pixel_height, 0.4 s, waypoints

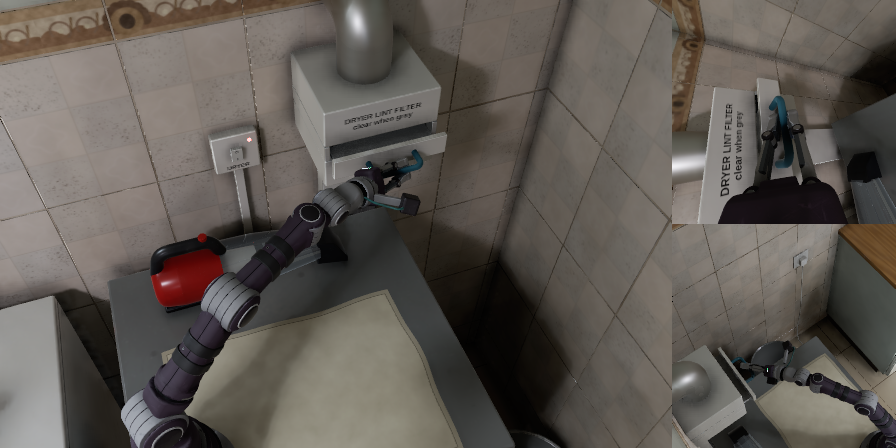R 95 718 738, 57 36 74, 20 81 -55, 9. Camera 1044, -1 75 66, 100 1 0

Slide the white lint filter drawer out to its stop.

R421206325499501500491
